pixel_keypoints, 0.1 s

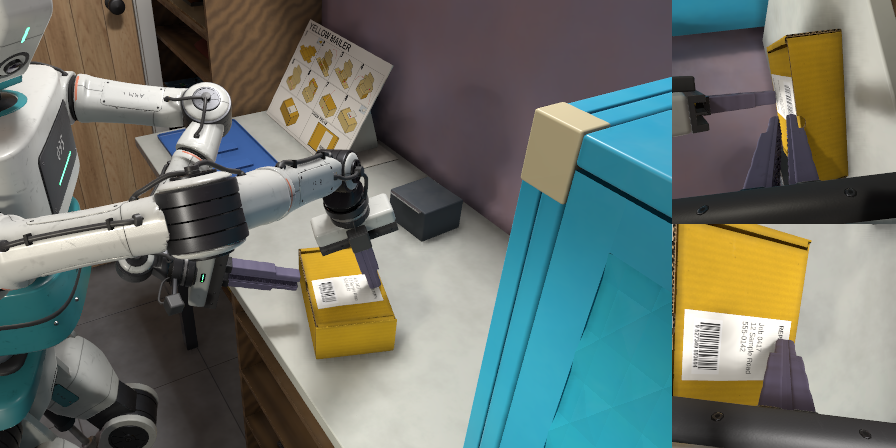R 65 96 1088, 26 68 69, 94 -33 -3, 0. L -77 96 1067, 94 14 30, -28 82 50, 8. Base. Camera 780, 2 -83 -56

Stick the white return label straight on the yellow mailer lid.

R512508495523580495534574495 L372554517439577518443554516 B500500500
